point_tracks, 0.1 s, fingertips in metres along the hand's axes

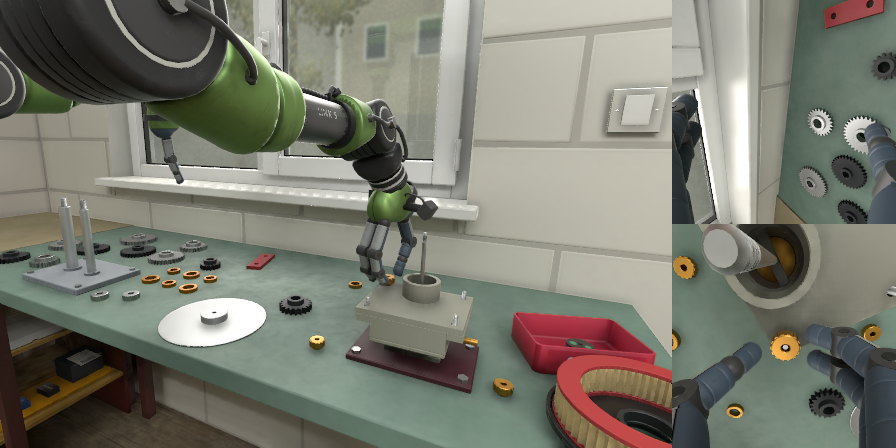R 88 78 610, -2 98 21, -74 12 -66, 35, tips 0 -27 145, 12 25 147, -12 26 147. L -348 -169 899, 27 58 77, -33 81 -49, 126, tips 0 75 145, 12 -74 147, -12 -74 147. Base. Camera 315, 2 -98 -21
0: (391.0, 198.5, 0.586)
1: (397.7, 266.3, 0.629)
2: (376.6, 273.1, 0.592)
3 thumb: (0.000, -0.027, 0.145)
4 index: (0.012, 0.025, 0.147)
5 middle: (-0.012, 0.026, 0.147)
10: (163.4, 115.0, 0.807)
11: (177.9, 176.3, 0.863)
12: (208.7, 134.1, 0.936)
13 thumb: (0.000, 0.075, 0.145)
14 index: (0.012, -0.074, 0.147)
15 middle: (-0.012, -0.074, 0.147)
base: (0.000, 0.000, 0.000)

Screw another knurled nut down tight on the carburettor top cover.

0: (388.5, 181.5, 0.578)
1: (396.2, 251.4, 0.621)
2: (373.1, 257.4, 0.584)
3 thumb: (0.000, -0.028, 0.145)
4 index: (0.012, 0.026, 0.147)
5 middle: (-0.012, 0.027, 0.147)
10: (163.4, 115.1, 0.807)
11: (178.0, 176.4, 0.864)
12: (208.8, 134.2, 0.936)
